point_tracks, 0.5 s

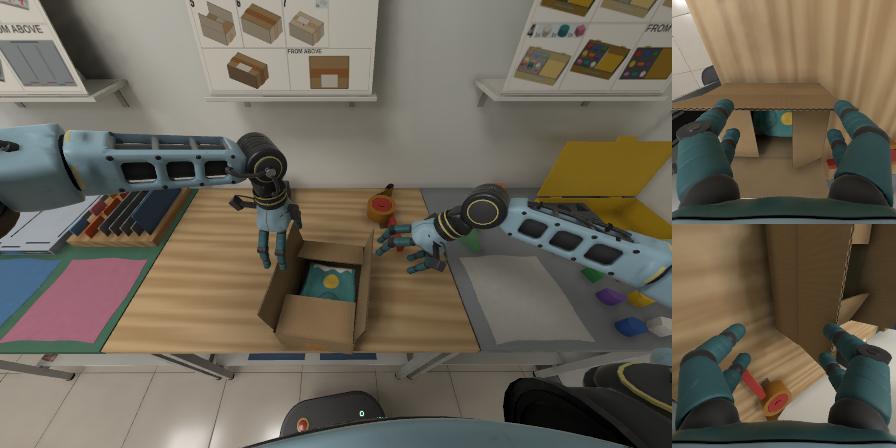R 150 75 554, -51 49 71, -83 -49 -26, 80, tips 19 -48 131, 19 49 131, -19 49 131, -19 -48 131. L -122 43 529, 0 67 75, 18 -73 66, 105, tips 19 60 131, 19 -60 131, -19 -60 131, -19 60 131. Base. Head -9 49. Camera 645, 0 -66 -75
0: (436.8, 231.1, 0.468)
1: (411.4, 262.8, 0.567)
2: (380.3, 244.1, 0.541)
3: (0.019, -0.048, 0.131)
4: (0.019, 0.049, 0.131)
5: (-0.019, 0.049, 0.131)
6: (-0.019, -0.048, 0.131)
10: (272.6, 204.0, 0.439)
11: (291.2, 221.9, 0.570)
12: (273.6, 264.0, 0.488)
13: (0.019, 0.060, 0.131)
14: (0.019, -0.060, 0.131)
15: (-0.019, -0.060, 0.131)
16: (-0.019, 0.060, 0.131)
base: (0.000, 0.000, 0.000)
head: (-0.151, 0.851)

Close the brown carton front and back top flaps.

0: (431.9, 238.6, 0.490)
1: (407.4, 267.1, 0.589)
2: (377.6, 250.9, 0.558)
4: (0.019, 0.048, 0.131)
10: (270.2, 203.1, 0.447)
11: (289.0, 220.8, 0.578)
12: (271.4, 262.3, 0.496)
13: (0.019, 0.061, 0.131)
15: (-0.019, -0.060, 0.132)
16: (-0.019, 0.061, 0.131)
